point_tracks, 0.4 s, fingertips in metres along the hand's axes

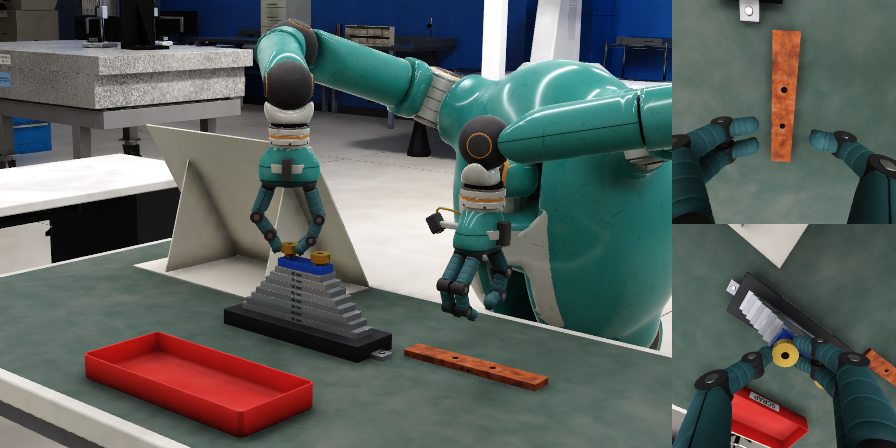R -70 28 1560, -1 98 22, 100 1 -3, 18, tips 0 -18 145, 12 17 146, -12 17 146. L 192 122 1421, -2 98 21, 64 -15 75, 47, tips 0 33 130, 12 -31 131, -12 -31 131. Base. Camera 499, 1 -98 -21
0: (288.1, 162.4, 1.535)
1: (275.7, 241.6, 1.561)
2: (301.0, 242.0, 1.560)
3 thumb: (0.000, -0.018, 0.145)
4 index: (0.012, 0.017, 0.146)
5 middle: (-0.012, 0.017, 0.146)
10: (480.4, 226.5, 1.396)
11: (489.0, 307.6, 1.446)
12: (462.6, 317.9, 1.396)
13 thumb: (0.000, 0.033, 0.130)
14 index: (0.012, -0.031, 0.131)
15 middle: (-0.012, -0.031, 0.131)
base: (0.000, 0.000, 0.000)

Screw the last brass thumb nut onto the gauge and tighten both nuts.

0: (288.0, 162.9, 1.536)
1: (284.6, 240.7, 1.572)
2: (292.4, 243.7, 1.553)
3 thumb: (0.000, -0.013, 0.143)
4 index: (0.012, 0.014, 0.145)
5 middle: (-0.012, 0.012, 0.145)
10: (480.4, 226.7, 1.396)
11: (489.0, 307.8, 1.446)
12: (462.6, 318.1, 1.396)
13 thumb: (0.000, 0.032, 0.129)
14 index: (0.012, -0.032, 0.130)
15 middle: (-0.012, -0.032, 0.130)
